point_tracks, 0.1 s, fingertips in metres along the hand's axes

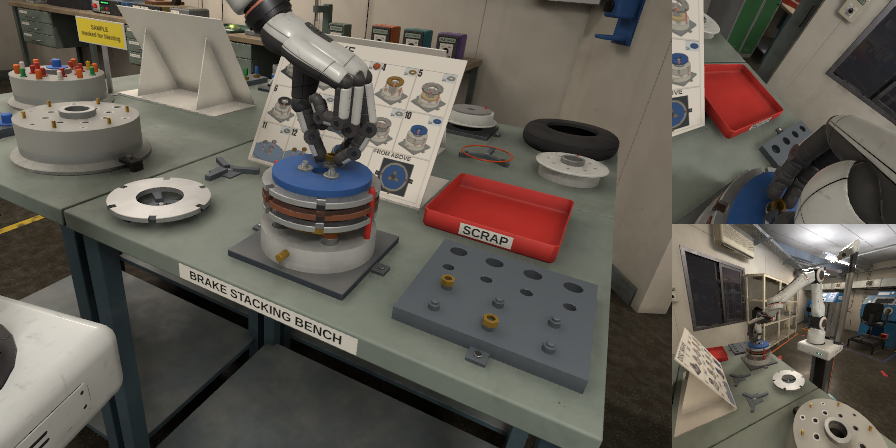R -8 -111 705, -2 90 44, 99 8 -13, 11, tips 22 50 177, 33 82 177, 9 84 178, -14 57 94, -30 56 85. Base. Camera 1264, 7 -89 -46
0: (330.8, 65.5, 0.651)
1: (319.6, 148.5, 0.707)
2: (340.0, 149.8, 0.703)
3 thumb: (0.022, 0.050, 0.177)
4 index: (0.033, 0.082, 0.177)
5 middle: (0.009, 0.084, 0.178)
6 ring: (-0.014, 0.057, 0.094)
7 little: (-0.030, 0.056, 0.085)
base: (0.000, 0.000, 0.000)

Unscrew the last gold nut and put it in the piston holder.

0: (330.5, 65.6, 0.648)
1: (322.9, 149.3, 0.702)
2: (336.1, 148.9, 0.705)
3 thumb: (0.022, 0.059, 0.174)
4 index: (0.033, 0.079, 0.177)
5 middle: (0.009, 0.079, 0.176)
6 ring: (-0.014, 0.057, 0.089)
7 little: (-0.030, 0.057, 0.081)
